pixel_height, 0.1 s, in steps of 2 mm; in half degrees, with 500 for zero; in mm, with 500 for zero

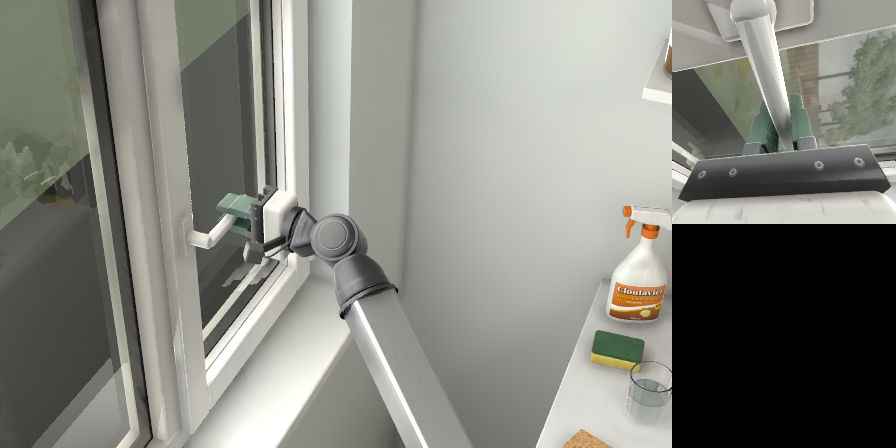R -154 998 1376, -91 0 42, 0 -100 0, 17. Camera 2366, 0 60 80, 100 -1 0

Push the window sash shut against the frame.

R229209684500500500526
